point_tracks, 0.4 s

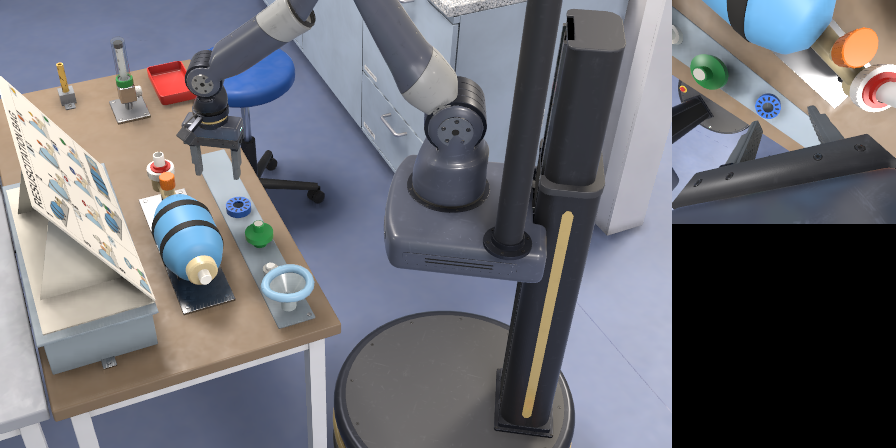R -238 -108 1831, 1 76 65, -98 -12 15, 68. Base. Camera 1214, -1 -76 -65
0: (210.9, 119.4, 1.754)
1: (237.9, 171.6, 1.825)
2: (196.0, 166.9, 1.838)
base: (0.000, 0.000, 0.000)

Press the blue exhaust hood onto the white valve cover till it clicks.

0: (230.9, 144.3, 1.787)
1: (256.9, 193.9, 1.860)
2: (215.1, 190.5, 1.870)
